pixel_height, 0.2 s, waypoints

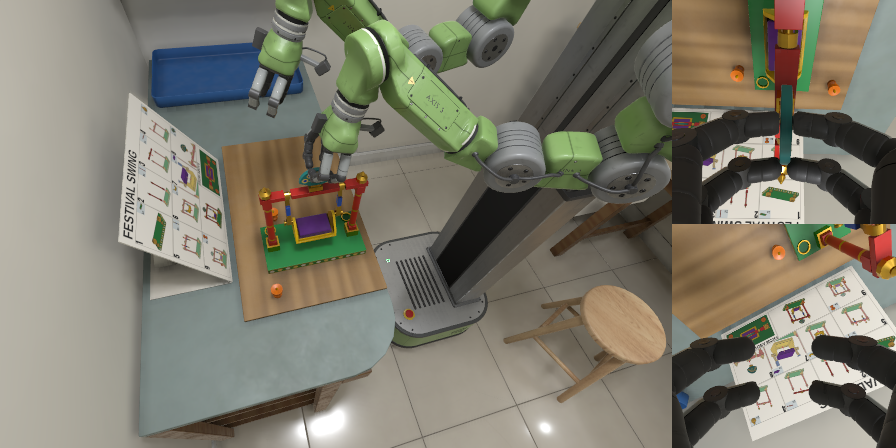R -107 463 582, -31 94 -14, -15 -19 -97, 36, tips 18 -26 131, 18 26 130, -18 25 130, -18 -26 130. L 2 522 461, -30 95 -10, 28 -1 -96, 3, tips 19 11 131, 18 -9 131, -18 -9 130, -18 10 130. Base. Camera 813, 6 84 54, 100 -8 0

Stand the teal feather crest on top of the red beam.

R266105350500500500501t500500500i500500500m500500500r500501500 L316172291500500500497t500499499i500502498m500503498r500497498 B500500500
